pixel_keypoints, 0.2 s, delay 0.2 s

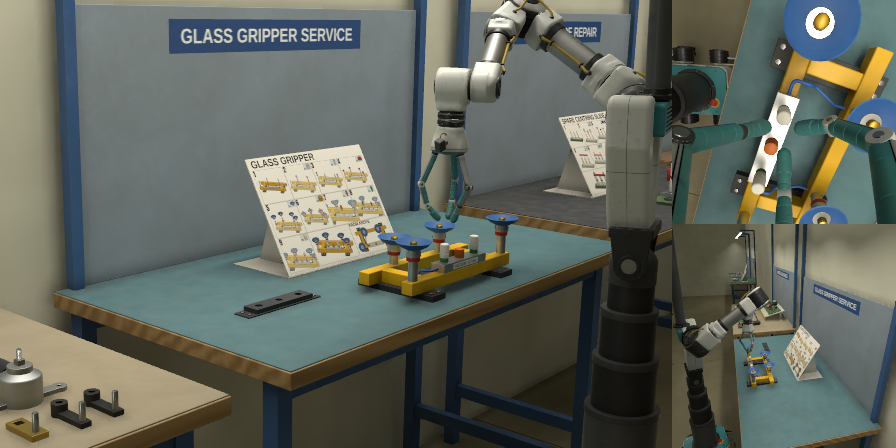R 247 -17 2223, -3 98 21, -62 -18 76, 26, tips 0 -21 199, 16 9 198, -16 9 198. Base. Camera 618, 2 -98 -21

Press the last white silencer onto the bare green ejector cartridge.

R612381496622465490597457502t500485501i515509501m484509502
